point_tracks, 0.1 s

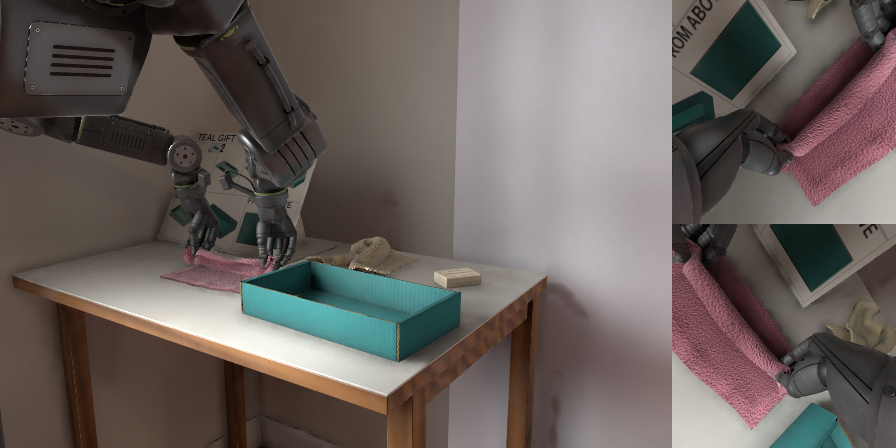R -134 77 1132, -16 95 -25, 32 29 90, 0, tips 14 42 101, 18 50 106, 1 47 104, -10 42 102, -23 43 92. L -286 58 1230, -27 94 -19, -55 -31 -78, 0, tips 13 -38 102, 18 -49 105, 2 -47 104, -11 -43 103, -23 -44 92. Base. Camera 1082, -1 -98 -20
0: (275.4, 203.5, 1.162)
1: (261.3, 262.7, 1.123)
2: (265.8, 265.2, 1.141)
3: (0.014, 0.042, 0.101)
4: (0.018, 0.050, 0.106)
5: (0.001, 0.047, 0.104)
6: (-0.010, 0.042, 0.102)
7: (-0.023, 0.043, 0.092)
10: (212.8, 196.3, 1.252)
11: (191.0, 250.1, 1.222)
12: (198.1, 252.8, 1.238)
13: (0.013, -0.038, 0.102)
14: (0.018, -0.049, 0.105)
15: (0.002, -0.047, 0.104)
16: (-0.011, -0.043, 0.103)
17: (-0.023, -0.044, 0.092)
base: (0.000, 0.000, 0.000)

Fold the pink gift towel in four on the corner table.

0: (273.4, 203.5, 1.157)
1: (259.0, 263.0, 1.117)
2: (263.6, 265.5, 1.135)
3: (0.020, 0.073, 0.076)
4: (0.016, 0.022, 0.091)
5: (0.004, 0.037, 0.099)
10: (210.6, 196.8, 1.246)
11: (188.6, 250.8, 1.216)
12: (195.8, 253.5, 1.232)
13: (0.020, -0.073, 0.075)
14: (0.016, -0.022, 0.091)
15: (0.004, -0.037, 0.099)
